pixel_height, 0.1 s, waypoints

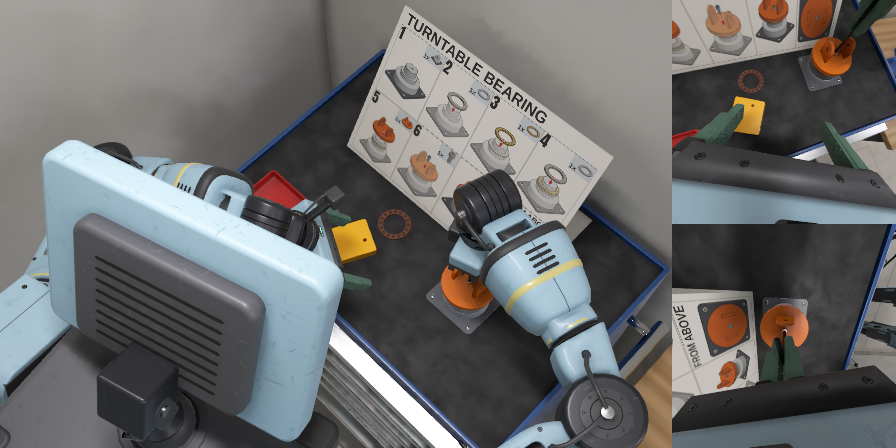R 149 1196 522, 1 100 -1, -51 0 -86, 5. L -42 1211 559, 58 80 16, 27 0 -96, 106. Base. Camera 1332, -5 89 45, 100 6 0

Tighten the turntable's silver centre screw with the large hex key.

R474262142499426500496 L351251121500500500500
